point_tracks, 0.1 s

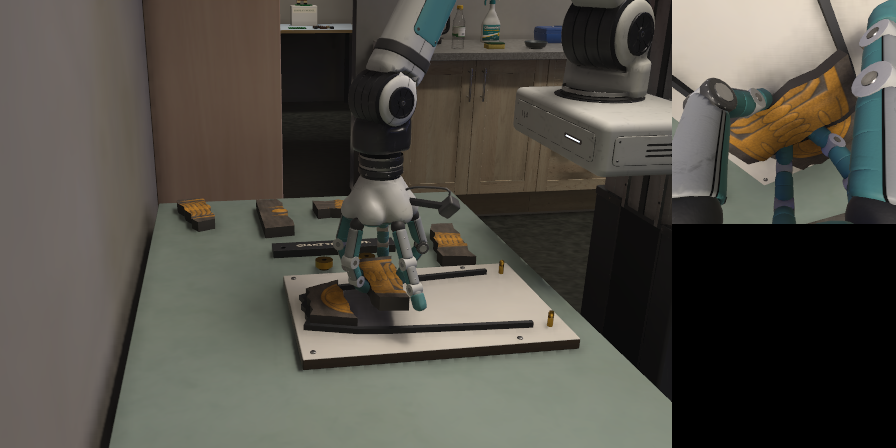R 60 74 1027, 0 94 34, -98 6 -17, 44, tips 0 -31 146, 98 -32 142, 18 24 146, -17 24 146, -89 -28 145. Base. Camera 1332, 1 -94 -34
0: (379.2, 194.1, 0.986)
1: (399.1, 273.6, 1.032)
2: (355.1, 276.8, 1.021)
3: (0.000, -0.031, 0.146)
4: (0.098, -0.032, 0.142)
5: (0.018, 0.024, 0.146)
6: (-0.017, 0.024, 0.146)
7: (-0.089, -0.028, 0.145)
base: (0.000, 0.000, 0.000)

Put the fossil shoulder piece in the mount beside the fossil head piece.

0: (379.0, 200.7, 0.989)
1: (393.1, 280.3, 1.034)
2: (359.5, 282.3, 1.026)
3: (0.000, -0.012, 0.138)
4: (0.100, -0.032, 0.140)
5: (0.013, 0.009, 0.140)
6: (-0.013, 0.010, 0.140)
